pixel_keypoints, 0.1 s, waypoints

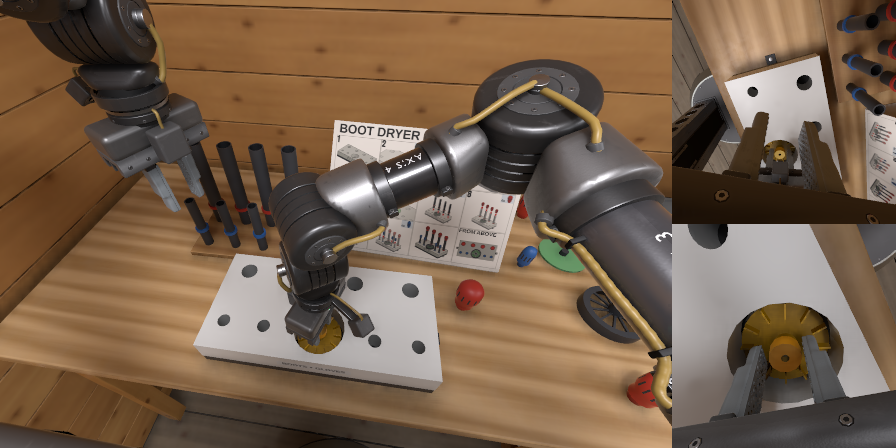R -30 188 526, 0 68 73, -45 65 -61, 33. L -216 -42 414, 0 68 73, 59 -59 55, 28. Base. Camera 578, 0 -69 -73

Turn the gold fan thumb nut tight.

R480603499483633502482676495 L308333498362441498332468498 B500500500
